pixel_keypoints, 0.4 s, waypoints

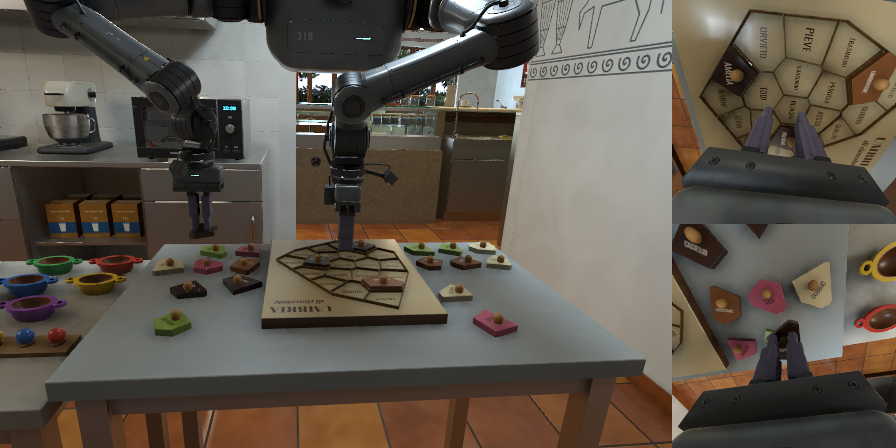R -287 -2 887, -3 96 29, -100 0 -9, 14. L 19 34 852, -3 96 29, 2 29 -96, 33. Base. Camera 349, 3 -96 -29

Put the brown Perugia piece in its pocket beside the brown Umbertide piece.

R434423438442511441428511442 L575433568574518567569507563 B500500500
